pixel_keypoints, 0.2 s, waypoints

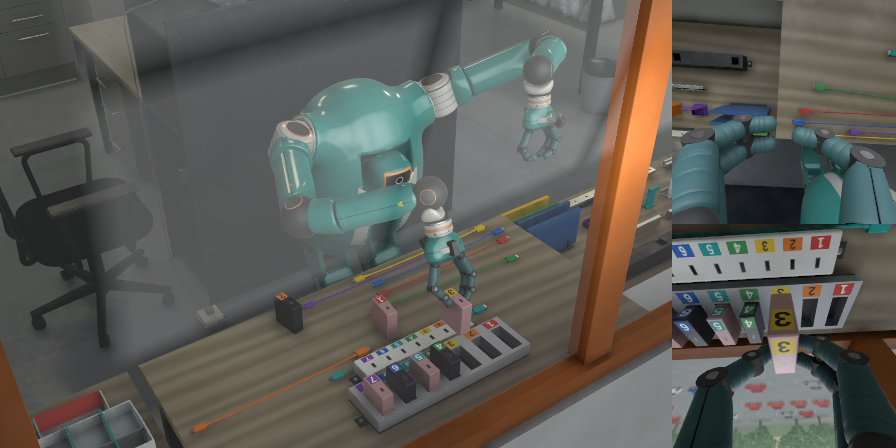R 255 157 1664, 26 94 21, 85 -33 42, 21, tips 0 -19 145, 12 19 146, -12 19 146. L 518 -166 1994, 12 89 44, -84 33 -43, 14, tips 0 16 130, 12 -15 131, -12 -15 131. Base. Camera 1233, -4 -83 -55

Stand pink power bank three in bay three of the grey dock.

R607535499614617501624610497t500529486i500476490m500476490 L700336500t500500500i500501500m500501500 B500500500
